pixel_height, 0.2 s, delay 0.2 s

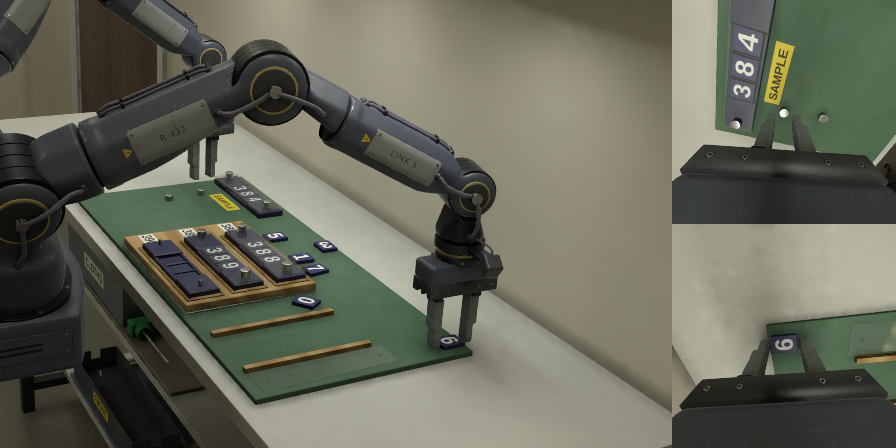R 202 702 1385, 0 100 0, -89 0 -46, 43. L -216 670 1951, 0 100 0, -78 0 -63, 24. Base. Camera 726, 2 36 93, 100 -6 0

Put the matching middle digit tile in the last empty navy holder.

R449334024500500499457 L201170056 B500500500
